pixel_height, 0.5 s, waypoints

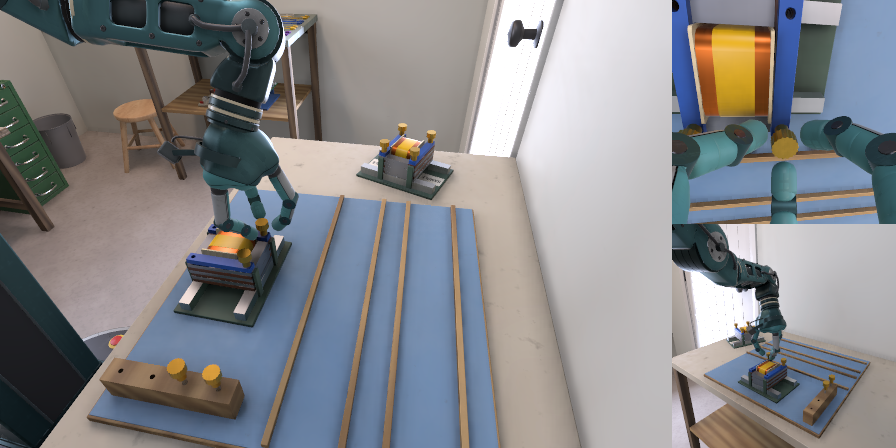R -116 351 432, 9 99 11, 63 -14 76, 27, tips 0 -22 153, 19 11 152, -19 11 153. Base. Camera 455, -2 64 77, 100 3 0

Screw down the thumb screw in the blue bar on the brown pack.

R261219104500361500500t500501500i500500500m499501500 B500500500
